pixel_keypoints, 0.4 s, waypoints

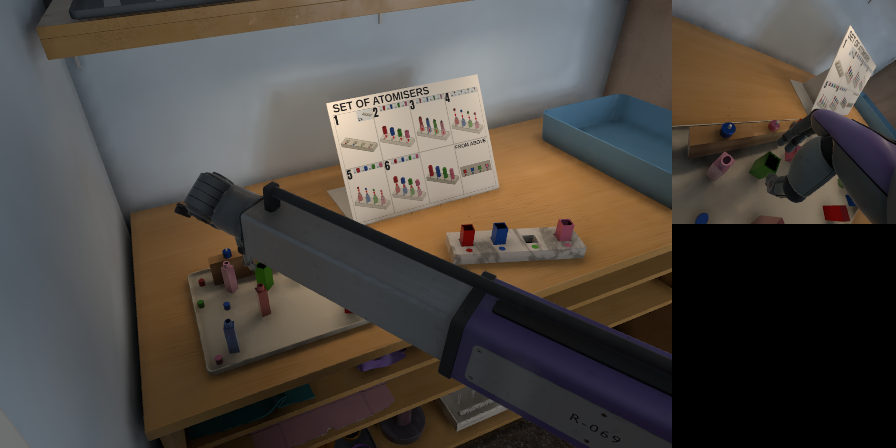R -149 62 937, 5 82 57, 44 -53 72, 41, tips 15 18 122, 24 74 123, 6 74 123, -9 32 78, -19 32 70. Base. Camera 1466, -5 -82 -57

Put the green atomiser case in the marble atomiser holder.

R417474506418561509433536504t500504500i500499500m500499500r500499500l501500501 B500500500
